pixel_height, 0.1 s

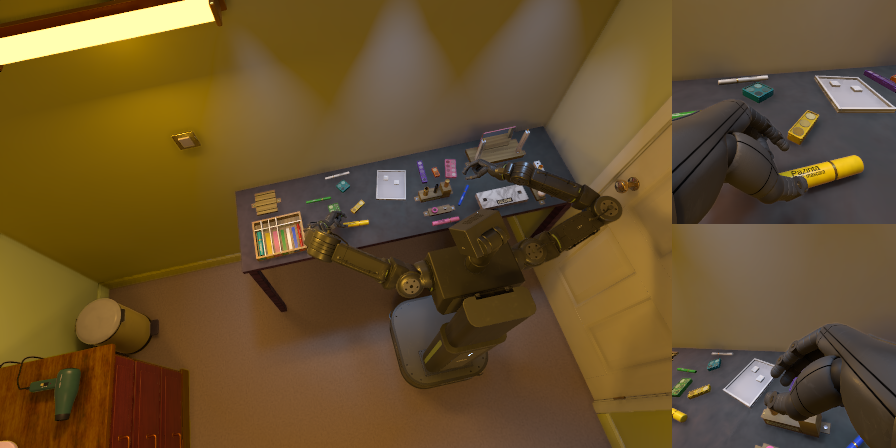R 405 1320 871, -80 58 -16, -19 0 98, 14, tips 13 26 104, 20 52 105, 5 52 106, -9 33 56, -18 33 50. L -89 1535 800, 72 69 8, 11 0 -99, 19, tips 13 -17 105, 13 -61 105, 5 -36 62, -9 -34 55, -18 -33 50. Base. Camera 1586, -8 89 45, 100 8 0

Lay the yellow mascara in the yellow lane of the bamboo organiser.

R466174267500500500501t500500500i500500500m500500500r500500500l500500500 L345221039501501501502t500501500i500499500m500500500l500500500 B500500500
